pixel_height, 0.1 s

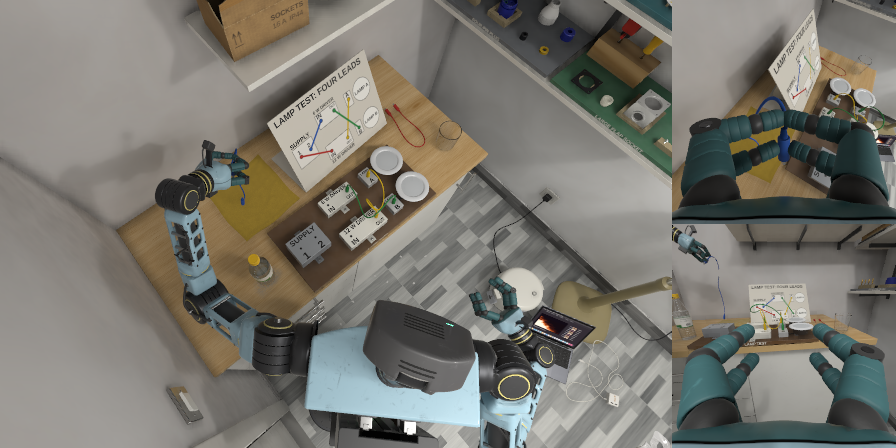R 432 1106 218, -56 -11 82, 82 2 57, 60, tips 19 -38 131, 19 38 131, -19 38 131, -19 -37 131. L -253 874 503, 35 59 72, 92 -10 -37, 0, tips 19 5 108, 19 -6 108, -19 -11 109, -19 11 109. Base. Camera 1260, 0 94 35, 100 0 0

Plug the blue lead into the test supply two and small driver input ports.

R485289155500500500501t500500500i500500500m500500500r500500500 L251149441528533521500t500497498i500506496m500509495r500492495 B500500500
